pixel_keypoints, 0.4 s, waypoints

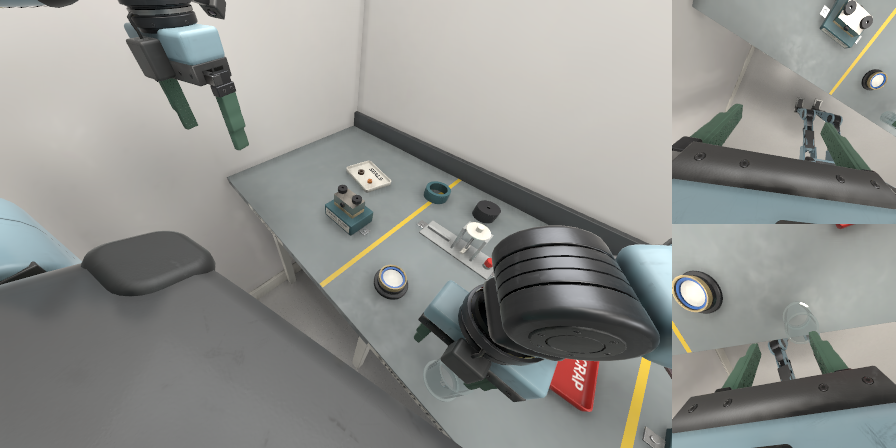R 155 185 316, -1 66 75, 69 54 -48, 68. L -189 -145 343, 0 66 75, 85 40 -35, 110. Base. Camera 1291, 0 -66 -75

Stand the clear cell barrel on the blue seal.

R649648518580654511637729512 L336206523407374517353343515 B499500500
